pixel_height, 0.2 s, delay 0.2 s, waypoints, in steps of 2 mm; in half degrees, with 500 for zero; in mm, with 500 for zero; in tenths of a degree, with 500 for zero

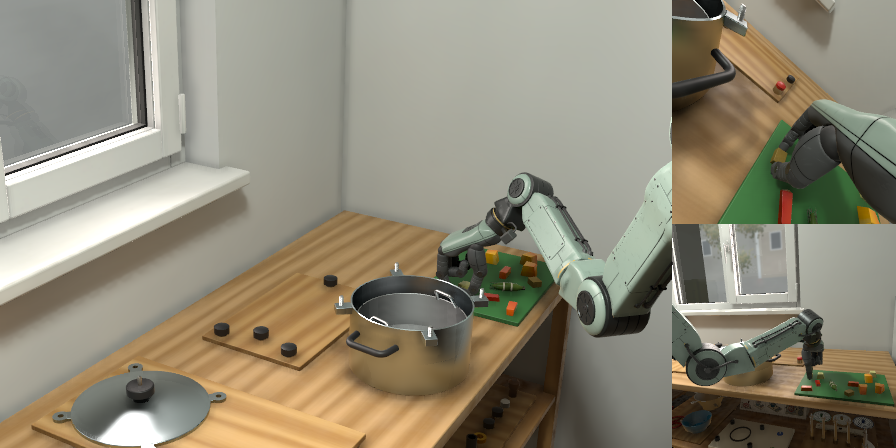R 273 852 1763, 0 100 0, -91 0 42, 10, tips 19 34 149, 21 74 150, 8 52 82, -13 48 73. Base. Camera 1662, 1 37 93, 100 -2 0

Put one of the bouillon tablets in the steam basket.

R457264440500502500490t501511497i502489497m500500495r500501496 B500500499
